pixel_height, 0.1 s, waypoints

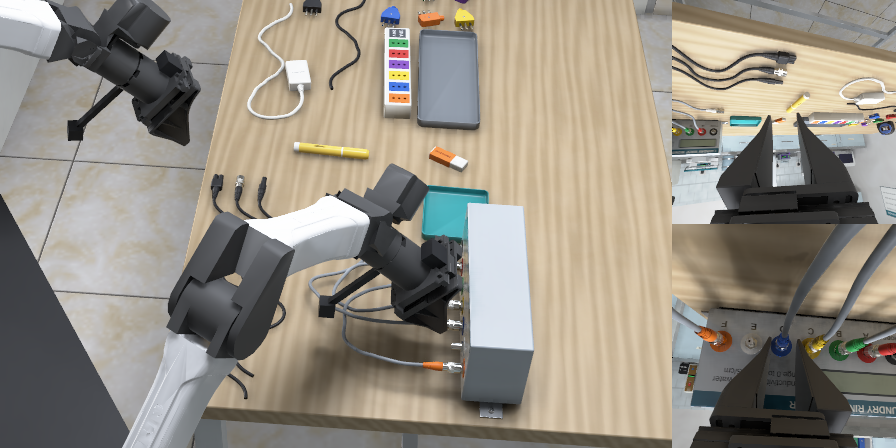R 167 1156 964, 74 68 -4, 6 0 100, 26. L -205 1085 1254, 64 74 21, -31 0 95, 26. Camera 1210, 2 71 70, 100 -2 0

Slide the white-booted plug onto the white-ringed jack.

R433305075501501498500 L179133126
